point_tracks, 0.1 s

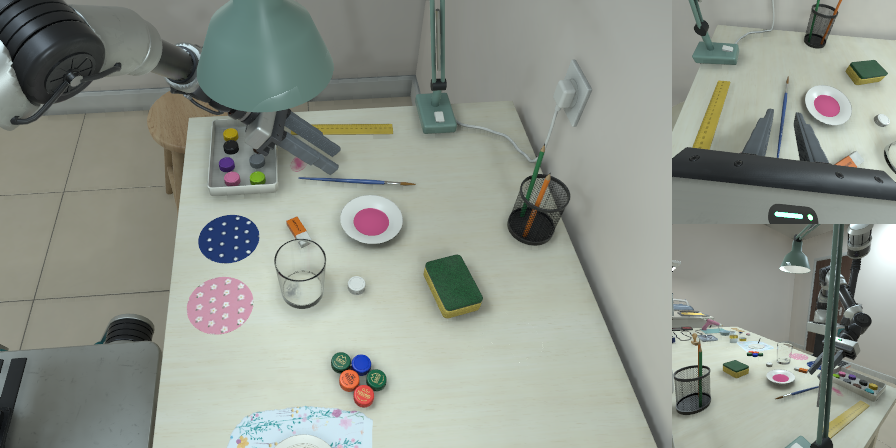R -10 -122 1071, 76 45 47, -8 78 -62, 36. Camera 824, 0 -62 -78
0: (277.1, 122.7, 1.015)
1: (331.1, 146.5, 1.088)
2: (328.5, 168.0, 1.053)

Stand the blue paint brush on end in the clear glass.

0: (280.1, 133.5, 1.034)
1: (332.9, 155.9, 1.108)
2: (330.6, 177.4, 1.073)
